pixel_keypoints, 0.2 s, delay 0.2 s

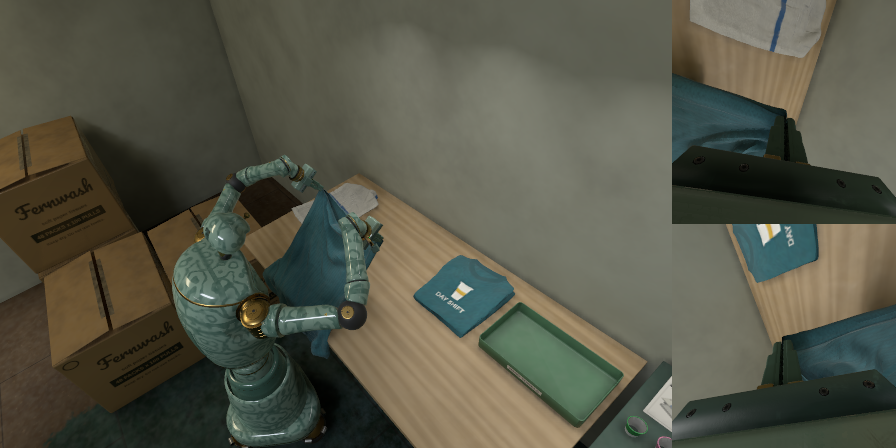R 161 53 1517, 53 22 82, -56 81 15, 2. L -72 -161 1804, 68 36 63, 57 -81 -15, 3. Base. Camera 1428, -14 -73 -67

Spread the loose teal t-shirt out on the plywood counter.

R540514533555521531553524530 L475432527495447526493450525 B500500500
